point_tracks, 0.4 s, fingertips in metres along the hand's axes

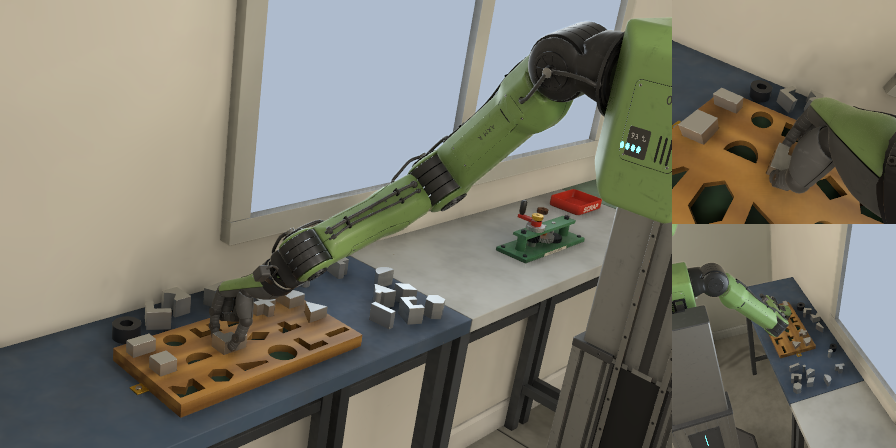R -192 195 1461, -31 94 17, -69 -35 64, 18, tips 14 24 124, 15 69 125, 6 45 63, -10 42 56. Camera 786, 12 -92 -37
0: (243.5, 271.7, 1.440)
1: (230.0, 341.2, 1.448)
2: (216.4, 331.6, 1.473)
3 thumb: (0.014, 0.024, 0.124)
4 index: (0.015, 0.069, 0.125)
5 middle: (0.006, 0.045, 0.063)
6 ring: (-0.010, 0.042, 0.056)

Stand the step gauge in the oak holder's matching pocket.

0: (243.5, 272.7, 1.441)
1: (227.3, 340.2, 1.454)
2: (219.2, 334.4, 1.468)
3 thumb: (0.017, 0.043, 0.119)
4 index: (0.017, 0.052, 0.120)
6 ring: (-0.010, 0.043, 0.056)
